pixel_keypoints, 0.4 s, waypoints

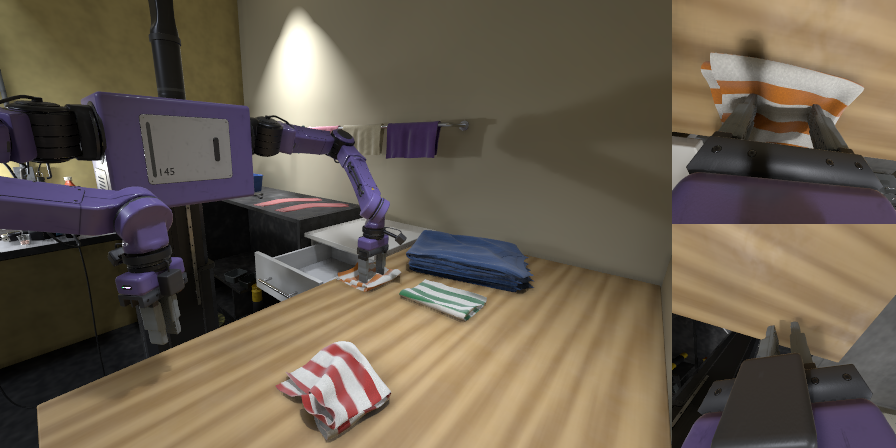R -301 189 535, 6 97 24, -25 25 -94, 20. L 112 156 945, -1 97 26, -70 18 -69, 72. Base. Camera 1230, 1 -97 -26

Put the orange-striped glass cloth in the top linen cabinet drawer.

R315564500 L527515524516576525535563523
